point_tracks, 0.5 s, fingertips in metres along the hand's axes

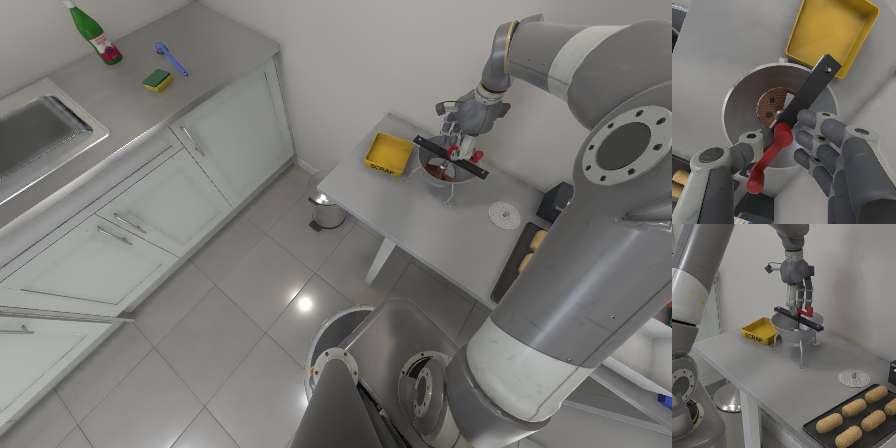R 348 -225 711, 4 37 93, 10 -92 37, 29, tips 0 -27 176, 30 26 178, 0 26 178, -30 26 178. Camera 1576, 0 -43 -90
0: (474.2, 113.7, 0.600)
1: (454.7, 153.0, 0.702)
2: (453.4, 139.4, 0.720)
3 thumb: (0.000, -0.027, 0.176)
4 index: (0.030, 0.026, 0.178)
5 middle: (0.000, 0.026, 0.178)
6 ring: (-0.030, 0.026, 0.178)

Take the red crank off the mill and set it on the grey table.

0: (473.2, 115.5, 0.604)
1: (453.8, 153.2, 0.708)
2: (452.7, 141.6, 0.723)
3 thumb: (0.000, -0.025, 0.176)
4 index: (0.030, 0.018, 0.178)
5 middle: (0.000, 0.021, 0.178)
6 ring: (-0.030, 0.018, 0.178)
